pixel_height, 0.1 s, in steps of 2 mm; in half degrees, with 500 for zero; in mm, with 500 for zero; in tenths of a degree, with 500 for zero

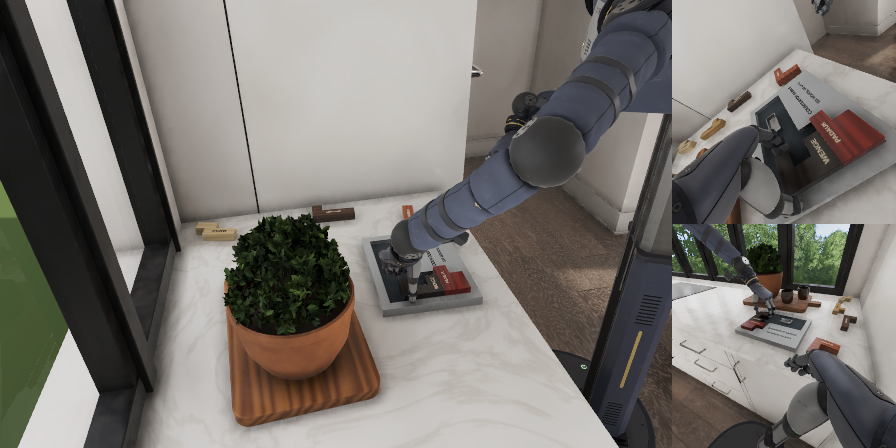R 422 646 1195, 17 81 -57, -96 1 -27, 96, tips 15 -12 123, 21 106 124, 4 106 125, -13 107 122, -28 104 102. L 114 721 878, 4 100 0, 12 -1 -99, 65, tips 15 -6 124, 24 -86 126, 7 -86 126, -10 -43 56, -22 -41 52. Base. Camera 1649, -3 53 85, 100 6 0

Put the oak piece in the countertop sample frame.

R510180502 L407284464500500500510t500504500i500494500m500494500r500502506l500502504 B500500500
